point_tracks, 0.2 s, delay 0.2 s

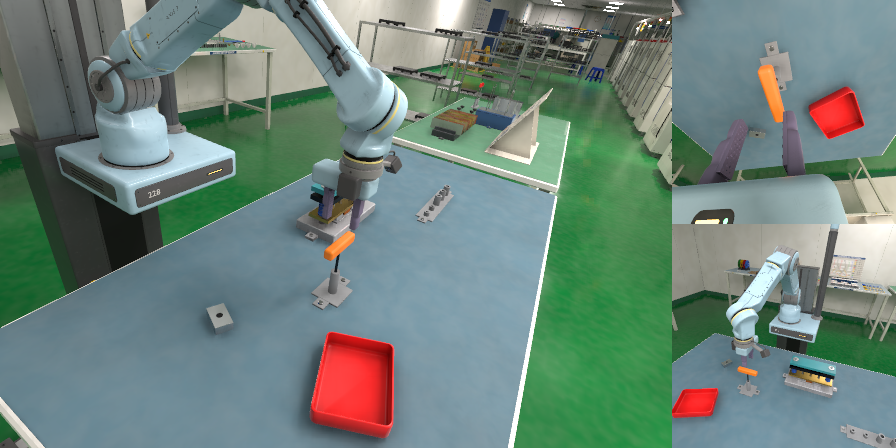R 27 -6 623, -13 85 51, 86 35 -38, 43. Base. Camera 486, 13 -85 -52
0: (362.4, 152.9, 0.562)
1: (335.0, 213.4, 0.635)
2: (367.3, 226.3, 0.611)
base: (0.000, 0.000, 0.000)

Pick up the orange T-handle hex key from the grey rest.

0: (359.8, 159.8, 0.568)
1: (333.2, 218.8, 0.641)
2: (364.7, 232.1, 0.617)
